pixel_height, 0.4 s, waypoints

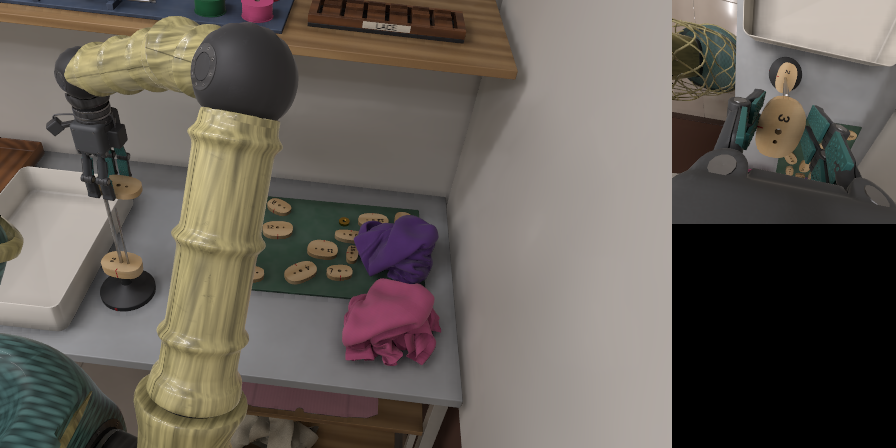R -390 726 888, 1 100 0, 18 0 98, 57. Base. Camera 1058, 5 67 74, 100 -8 0

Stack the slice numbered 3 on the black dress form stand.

R092178329500500500492
